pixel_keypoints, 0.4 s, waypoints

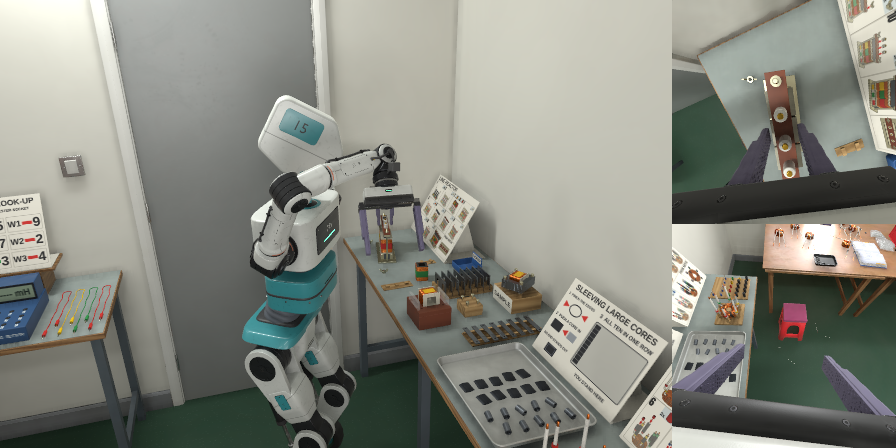R 153 63 1380, 10 95 -30, -99 8 -7, 128. L 219 -9 2373, 4 92 38, 100 -4 -3, 45. Base. Camera 1060, -5 -92 -38

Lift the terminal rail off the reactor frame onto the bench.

R552470500 L547458500551495500544496500 B500500500
